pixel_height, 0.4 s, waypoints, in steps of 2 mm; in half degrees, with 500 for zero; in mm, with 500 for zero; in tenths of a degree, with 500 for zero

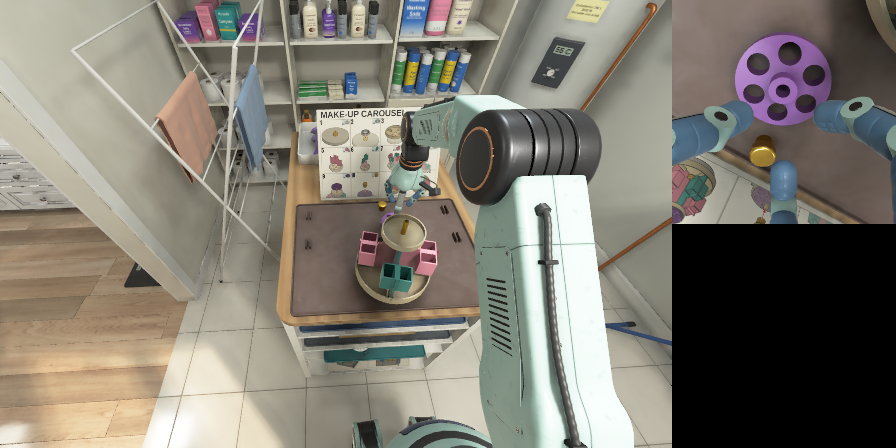R 192 575 562, 0 100 1, -98 0 -18, 42, tips 0 -29 146, 25 14 146, -25 14 146. Base. Camera 1533, 0 77 64, 100 0 0

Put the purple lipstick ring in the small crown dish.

R397208467499500500499t500500500i500500500m500501500
